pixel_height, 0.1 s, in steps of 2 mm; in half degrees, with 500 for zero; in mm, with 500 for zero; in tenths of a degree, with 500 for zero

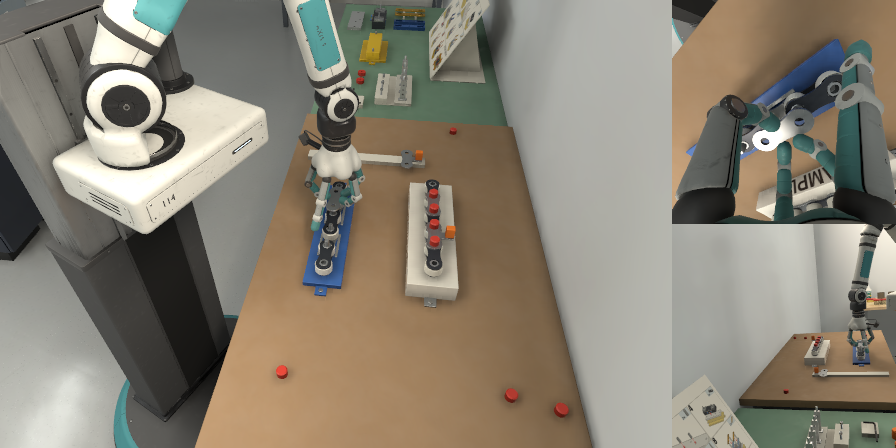R -2 710 829, 0 100 0, 99 0 -14, 23, tips 0 -21 133, 98 -32 141, 11 15 132, -10 15 133, -99 -32 141. Base. Camera 1620, 0 69 72, 100 0 0

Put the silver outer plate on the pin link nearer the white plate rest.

R335198455500500500485t500505497i502499499m500496498r500497498l499500499 B500500500
